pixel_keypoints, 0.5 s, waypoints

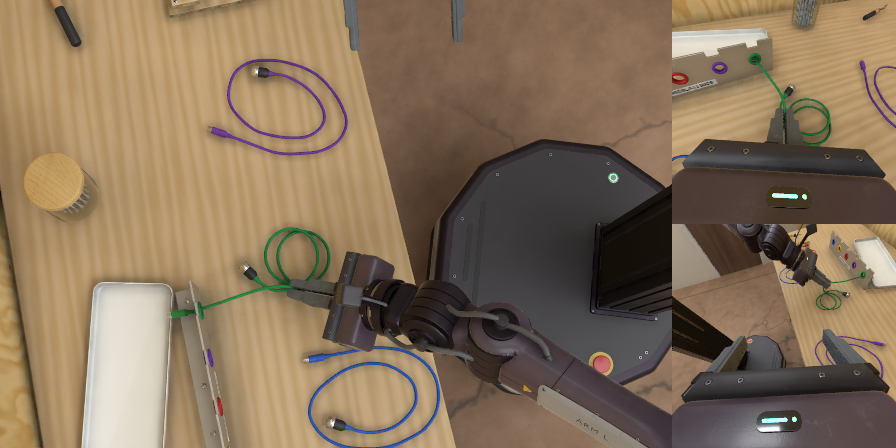R 82 -224 1074, 9 90 43, -100 7 6, 110. L -46 85 1169, -78 -10 62, 27 -94 19, 3. Camera 1206, 1 -19 -98

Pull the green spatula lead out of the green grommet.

R562102500623210500514224500 L582609501510572503505591504
